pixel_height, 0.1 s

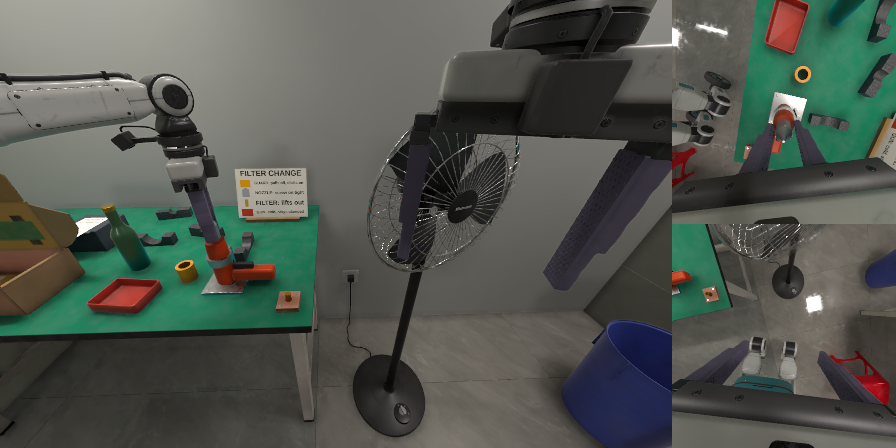R 142 143 178, 0 100 0, 95 0 -32, 128. L -275 264 419, 0 100 0, -40 0 92, 38. Base. Camera 422, 0 51 86, 100 0 0

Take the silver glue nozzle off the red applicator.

R475256278 L211230158500555500500 B500500500
